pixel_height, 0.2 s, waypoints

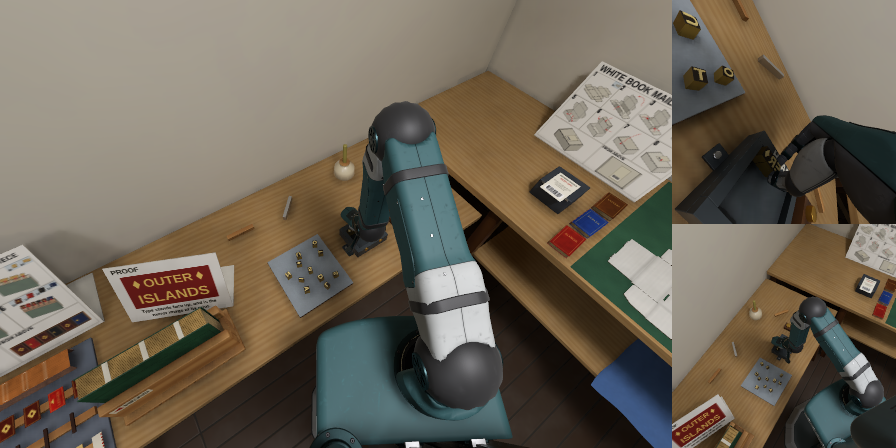R 68 868 536, 26 94 21, -59 -2 81, 5, tips 15 33 124, 15 60 126, 7 45 65. Base. Head -2 58. Camera 923, 0 85 53, 100 0 0

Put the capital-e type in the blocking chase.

R355225054500500499504t500497500i499503500m500500500
